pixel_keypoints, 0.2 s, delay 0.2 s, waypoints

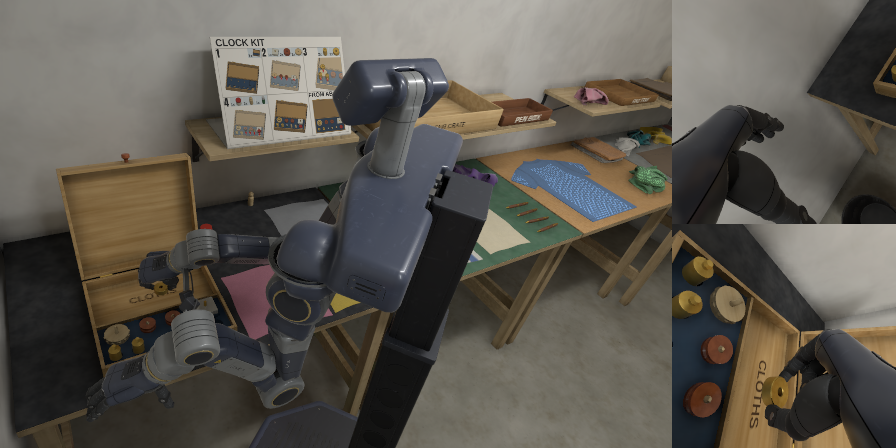R -440 157 1162, -19 46 87, -98 -4 -20, 16, tips 15 24 124, 15 66 125, 7 45 63, -10 43 56, -22 42 51. L -362 320 835, -16 79 59, 99 9 15, 96, tips 15 12 123, 21 -106 124, 4 -106 125, -13 -107 122, -28 -104 102. Base. Camera 996, 15 -79 -59

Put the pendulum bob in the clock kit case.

R283590447298617451289616453t502520495i504479494m500500500r500500500l500500500 L292702500332765500266760501 B500500499
